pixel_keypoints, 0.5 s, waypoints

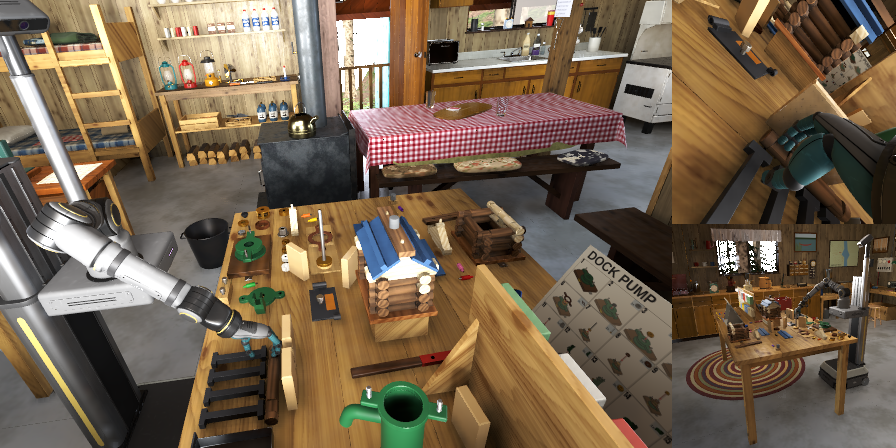R -180 315 914, 10 86 50, 99 -14 4, 40, tips 12 13 105, 18 65 105, 4 65 105. Base. Camera 1545, -6 -87 -49

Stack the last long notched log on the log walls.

R417631509413687509441681509t500500500i500500500m500500500 B500500500
